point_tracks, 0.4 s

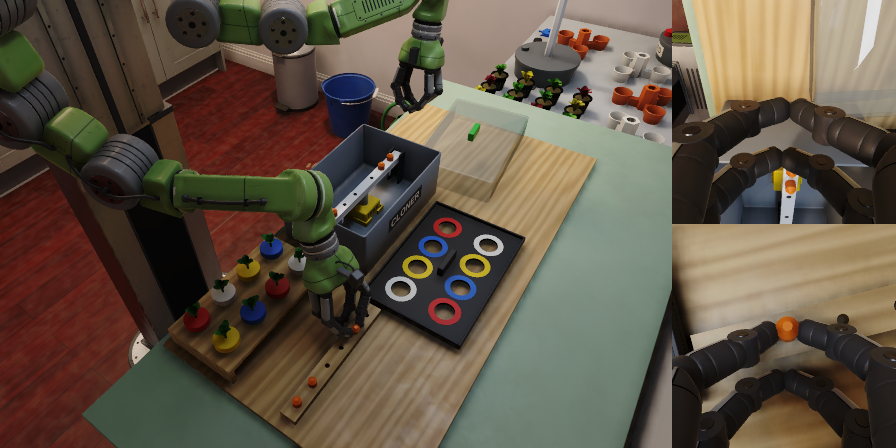R 21 170 880, 29 85 44, -74 49 -45, 9, tips 18 -10 146, 18 15 146, -18 5 145, -18 -6 145. L 172 -265 1121, -8 82 57, 82 38 -43, 0, tips 18 10 143, 18 -4 144, -18 -7 143, -18 5 143. Base. Camera 774, -3 -71 -71
0: (326.8, 264.5, 0.827)
1: (353.2, 315.3, 0.887)
2: (340.9, 325.0, 0.873)
3: (0.018, -0.010, 0.146)
4: (0.018, 0.015, 0.146)
5: (-0.018, 0.005, 0.145)
6: (-0.018, -0.006, 0.145)
10: (421.7, 50.1, 1.053)
11: (415.9, 105.8, 1.117)
12: (408.0, 103.3, 1.126)
13: (0.018, 0.010, 0.143)
14: (0.018, -0.004, 0.144)
15: (-0.018, -0.007, 0.143)
16: (-0.018, 0.005, 0.143)
base: (0.000, 0.000, 0.000)

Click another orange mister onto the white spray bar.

0: (326.8, 264.3, 0.827)
1: (353.4, 314.9, 0.887)
2: (340.7, 324.9, 0.873)
3: (0.018, -0.011, 0.146)
4: (0.018, 0.017, 0.146)
5: (-0.018, 0.007, 0.145)
6: (-0.018, -0.007, 0.145)
10: (413.5, 60.0, 1.029)
11: (410.9, 115.9, 1.096)
12: (399.9, 112.1, 1.108)
13: (0.018, 0.021, 0.144)
14: (0.018, -0.017, 0.146)
15: (-0.018, -0.018, 0.144)
16: (-0.018, 0.018, 0.144)
